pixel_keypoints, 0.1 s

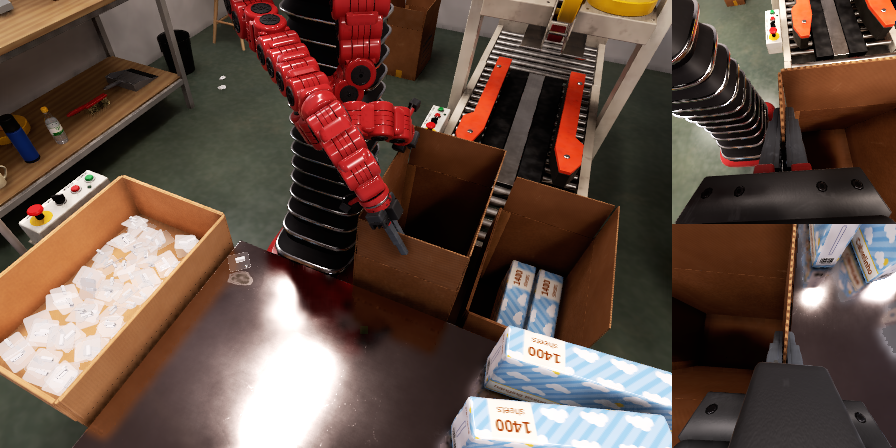R 160 56 1003, 49 73 48, -43 68 -59, 4. L 212 -233 1256, 27 3 96, 90 34 -27, 4. Camera 1731, 0 -67 -75

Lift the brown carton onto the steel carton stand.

R544488520567540517565547521 L564380518571394517567391515
